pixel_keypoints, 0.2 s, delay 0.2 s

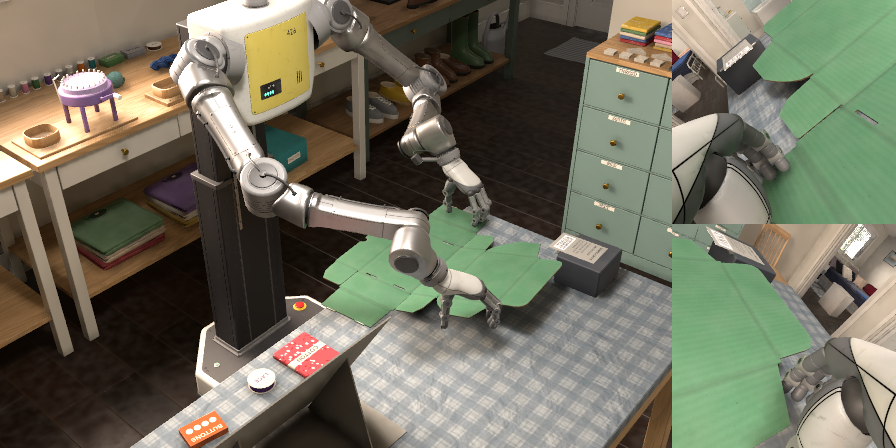R 284 204 1726, 14 83 54, 99 -11 -9, 83, tips 10 0 136, 25 99 136, 7 100 135, -11 102 131. L 337 -25 2132, 4 84 54, -73 -35 59, 75, tips 11 -5 133, 24 -96 135, 6 -96 134, -11 -97 131. Base. Camera 2059, -4 -84 -55

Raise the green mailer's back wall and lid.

R627574500605643500655637500t501501499i500502500m500500500r500500500 L625432503610482502637499505t500500500i501500500m501499502r500500500 B500500500
